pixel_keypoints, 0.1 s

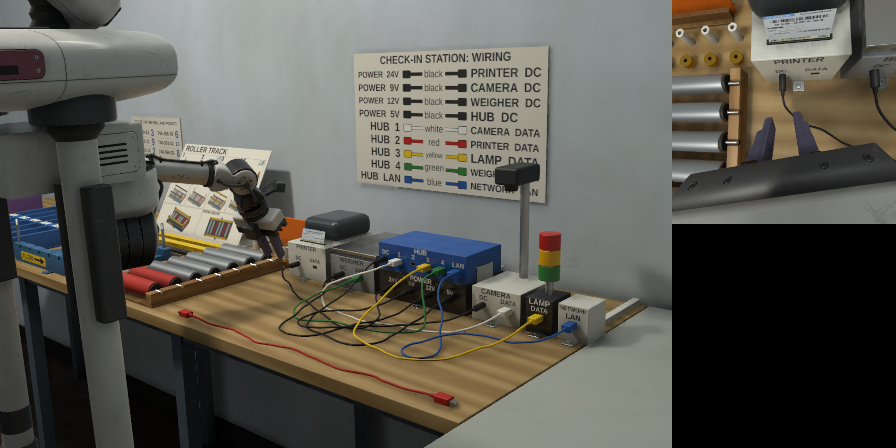R -146 65 1810, 28 75 60, 85 10 -52, 27. Base. Camera 523, -4 -98 -21

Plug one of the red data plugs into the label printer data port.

R415487482420544483438546487 B500500500
